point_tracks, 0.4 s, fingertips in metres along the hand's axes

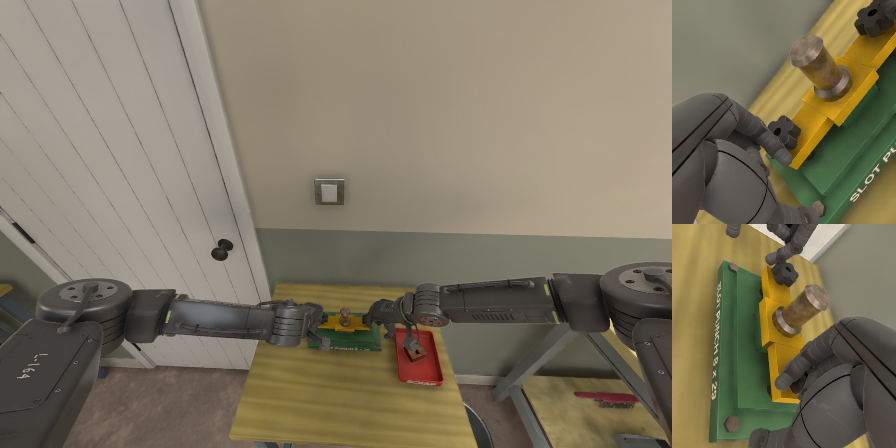R 112 284 631, 0 81 59, -82 -34 46, 21, tips 13 14 104, 13 60 106, 5 36 63, -8 34 55, -18 33 50. L -55 283 631, 0 81 59, -29 56 -77, 22, tips 12 -13 104, 13 -60 105, 6 -36 62, -8 -34 56, -18 -33 50. Base. Camera 673, 0 -81 -59
0: (382.2, 301.8, 0.561)
1: (383.9, 333.7, 0.622)
2: (370.0, 325.2, 0.641)
3 thumb: (0.013, 0.014, 0.104)
4 index: (0.013, 0.060, 0.106)
5 middle: (0.005, 0.036, 0.063)
6 ring: (-0.008, 0.034, 0.055)
7 little: (-0.018, 0.033, 0.050)
10: (311.5, 301.5, 0.560)
11: (311.3, 336.5, 0.614)
12: (317.1, 322.0, 0.647)
13 thumb: (0.012, -0.013, 0.104)
14 index: (0.013, -0.060, 0.105)
15 middle: (0.006, -0.036, 0.062)
16 ring: (-0.008, -0.034, 0.056)
17 little: (-0.018, -0.033, 0.050)
base: (0.000, 0.000, 0.000)

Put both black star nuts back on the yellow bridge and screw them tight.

0: (372.4, 291.0, 0.586)
1: (376.2, 321.1, 0.650)
2: (361.0, 316.3, 0.662)
4 index: (0.014, 0.065, 0.105)
5 middle: (0.005, 0.036, 0.062)
6 ring: (-0.008, 0.033, 0.055)
10: (315.6, 291.0, 0.582)
11: (316.1, 326.3, 0.635)
12: (319.6, 311.8, 0.670)
14 index: (0.012, -0.064, 0.105)
16 ring: (-0.008, -0.034, 0.055)
